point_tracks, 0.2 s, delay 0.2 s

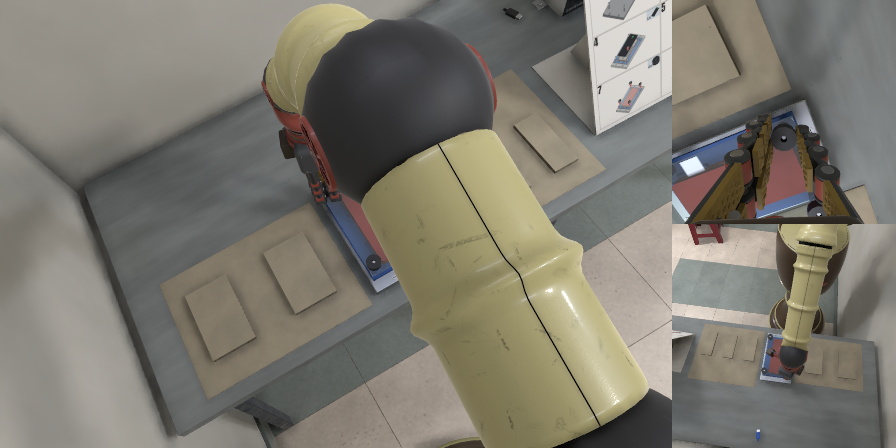R -17 -66 960, 13 42 90, -15 -89 44, 24. Base. Camera 900, -13 -42 -90
0: (313.8, 147.3, 0.853)
1: (326.9, 196.0, 0.951)
2: (323.3, 174.4, 0.970)
base: (0.000, 0.000, 0.000)

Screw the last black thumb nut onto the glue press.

0: (314.0, 148.1, 0.852)
1: (318.5, 192.6, 0.956)
2: (331.9, 179.2, 0.964)
